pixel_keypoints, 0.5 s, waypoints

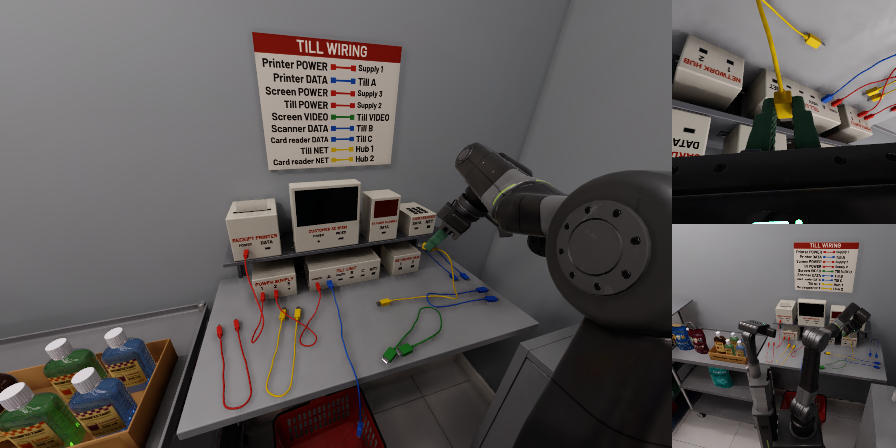R 256 54 604, -42 68 60, -56 33 -76, 15. Base. Head 60 24. Camera 1426, 0 -91 -41

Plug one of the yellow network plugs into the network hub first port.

R648432408615478452609479483 B500500500 E499500
